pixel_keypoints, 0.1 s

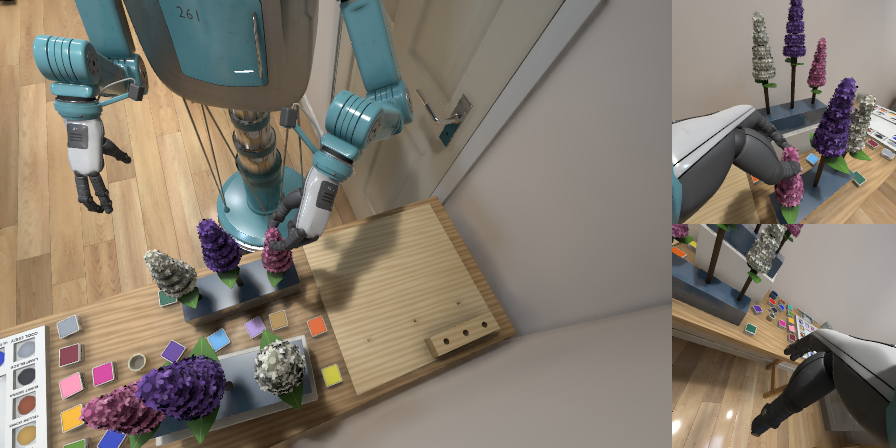R -442 -83 653, -10 44 89, -7 89 -45, 96, tips 15 -12 123, 21 106 124, 4 106 125. L -100 19 537, -70 42 58, -18 -89 42, 9, tips 15 -28 124, 16 -61 125, 7 -45 63. Base. Camera 761, 10 -44 -89

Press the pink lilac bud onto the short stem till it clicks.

R244378500 L488467503438508499440524506t501486496i502514495m500500500
